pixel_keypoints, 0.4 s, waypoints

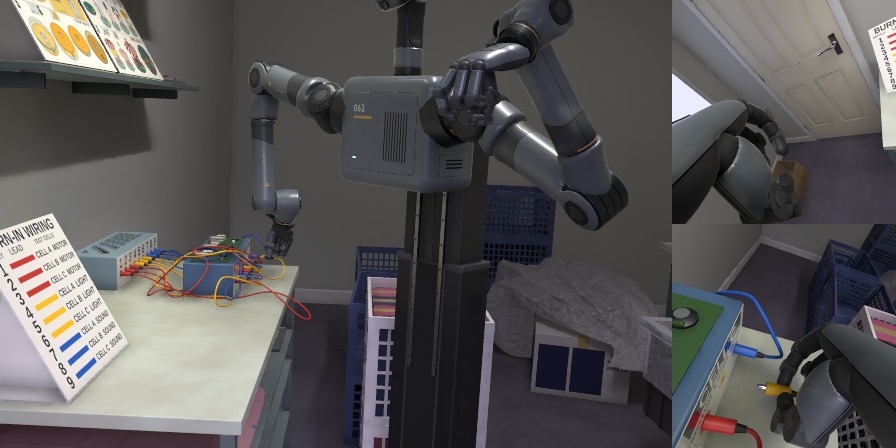R -203 108 2124, -37 92 11, 21 -4 98, 0, tips 17 34 107, 25 54 109, 6 45 63, -14 43 56. L 190 -149 1049, -20 98 4, 79 14 59, 10, tips 18 -28 107, 26 -65 109, 6 -44 75, -13 -40 67. Base. Camera 1307, 4 -99 -16

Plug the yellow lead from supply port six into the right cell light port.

R438501500422556501425555501t502511496i499489494m500500500r500500500 L643231500634353501618345499t500500499i500499500m500500500r500499500 B500500500
